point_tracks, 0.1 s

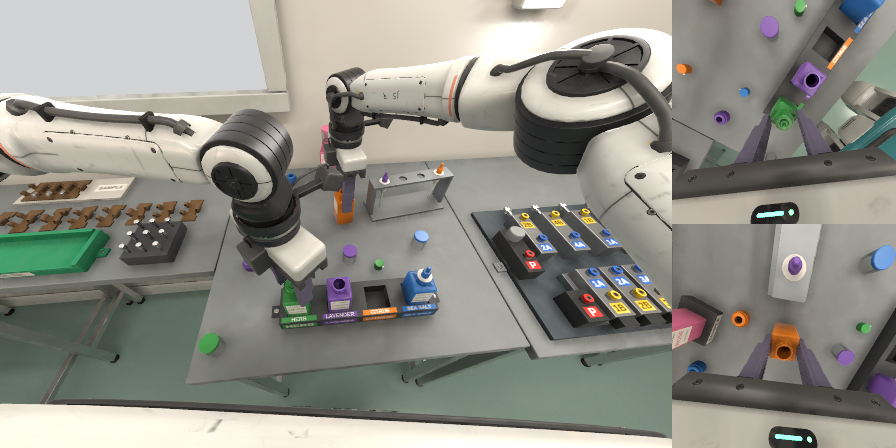R 21 -60 589, 0 64 77, 25 74 -62, 43. L -73 109 395, 0 64 77, 74 52 -43, 47. Base. Camera 483, 0 -64 -77
0: (344.5, 159.7, 0.497)
1: (339.8, 191.5, 0.609)
2: (346.5, 208.1, 0.569)
10: (279.8, 246.7, 0.303)
11: (306.1, 298.7, 0.381)
12: (280.4, 273.9, 0.410)
base: (0.000, 0.000, 0.000)

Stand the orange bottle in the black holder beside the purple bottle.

0: (344.4, 159.7, 0.497)
1: (340.0, 192.2, 0.607)
2: (346.2, 207.3, 0.571)
10: (279.7, 247.0, 0.303)
11: (311.2, 290.9, 0.389)
12: (274.7, 281.3, 0.401)
